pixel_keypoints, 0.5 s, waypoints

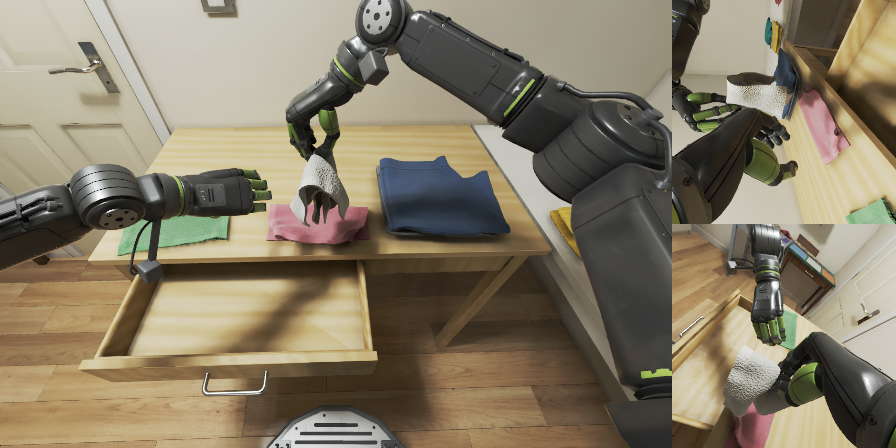R -41 -117 491, -1 71 70, -100 -3 2, 4, tips 16 29 124, 22 48 125, 3 48 126, -13 47 122, -28 49 109. L -174 -39 538, 0 -7 100, -100 8 1, 34, tips 15 -22 124, 22 -71 126, 4 -71 125, -12 -72 122, -28 -74 109. Base. Head 0 49. Camera 1346, 0 -66 -75

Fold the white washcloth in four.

R477278575484382561474379566t504536484i497480489m502488493r500500500l500500500 L403464513413459507431457509t501486498i499509498m500506499r500504500l500504500 B500500500 E500500
